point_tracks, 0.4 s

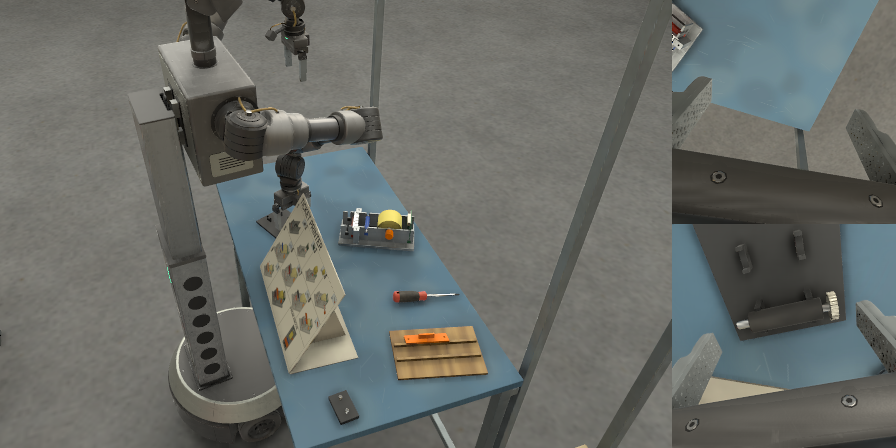R -143 -20 1888, -1 77 64, 74 -43 52, 110. L -128 -491 1810, 0 77 64, -43 -58 69, 110. Base. Camera 2124, 0 -76 -64
0: (290.4, 188.0, 1.811)
1: (276.4, 225.5, 1.854)
2: (307.0, 209.0, 1.921)
10: (293.0, 31.8, 1.733)
11: (287.2, 60.9, 1.855)
12: (302.6, 77.1, 1.765)
base: (0.000, 0.000, 0.000)

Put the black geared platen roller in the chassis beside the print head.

0: (291.7, 197.8, 1.834)
1: (277.9, 234.5, 1.878)
2: (308.0, 217.9, 1.945)
10: (293.4, 31.9, 1.732)
11: (287.5, 61.0, 1.855)
12: (302.9, 77.2, 1.765)
